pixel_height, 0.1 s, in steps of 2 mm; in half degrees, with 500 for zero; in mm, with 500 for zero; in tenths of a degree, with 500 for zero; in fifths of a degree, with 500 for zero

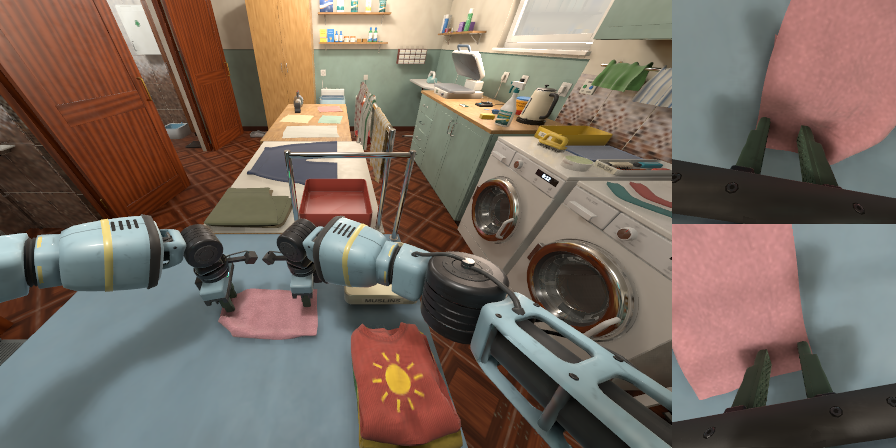R -78 536 349, 1 100 0, -2 0 100, 30. L -281 537 335, 0 100 1, 21 1 -98, 31. Base. Head 0 39. Camera 1350, 0 63 78, 100 0 0

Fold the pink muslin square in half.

R307296406 L230301405500500500499 B500500500 E500500
